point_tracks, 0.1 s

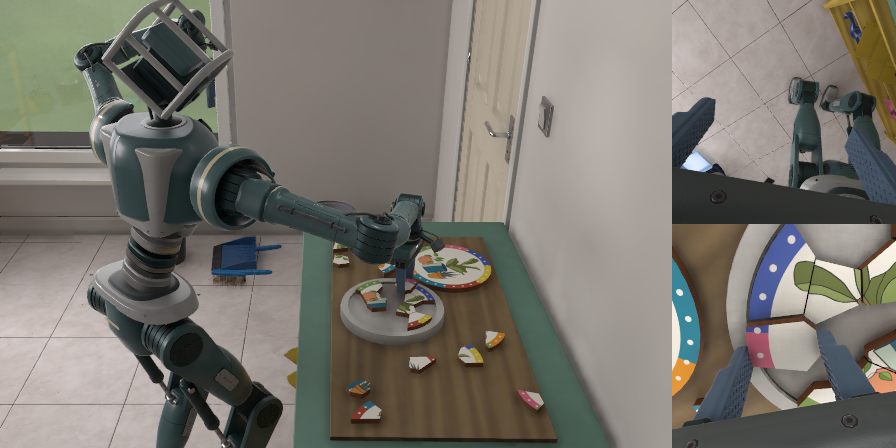R 174 144 1818, -1 89 46, -41 42 -81, 55. L -385 -352 2021, -1 89 46, 71 33 -62, 110. Base. Camera 1033, 1 -89 -47
0: (406.7, 238.6, 1.763)
1: (408.9, 273.3, 1.849)
2: (399.0, 287.7, 1.788)
10: (193.6, 54.5, 1.965)
11: (211.2, 102.4, 1.980)
12: (183.7, 92.2, 2.061)
base: (0.000, 0.000, 0.000)

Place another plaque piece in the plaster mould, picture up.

0: (406.6, 240.6, 1.766)
1: (408.3, 275.9, 1.849)
2: (399.5, 288.8, 1.795)
10: (193.6, 54.6, 1.965)
11: (211.2, 102.5, 1.980)
12: (183.7, 92.3, 2.061)
